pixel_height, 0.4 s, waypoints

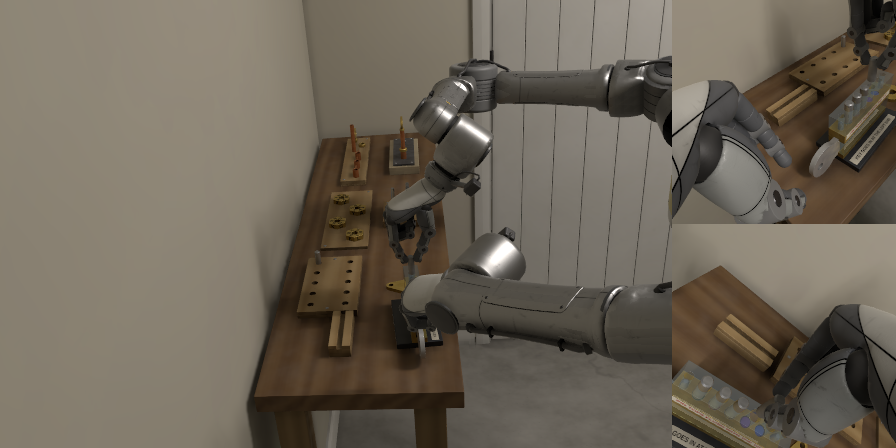R 70 667 1127, 0 100 0, -100 0 -1, 0, tips 17 38 134, 17 61 135, 7 48 68, -11 46 60. L 98 674 923, 19 91 37, 88 0 -47, 12, tips 15 -31 134, 16 -71 136, 7 -47 80, -11 -44 71. Base. Camera 810, -5 46 89, 99 10 0

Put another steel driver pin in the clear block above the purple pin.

R410257139500500500499t501511497i502490496m500500500r500500500 L439321137500500500499t500500500i499501499m500500500r500500500 B500500500
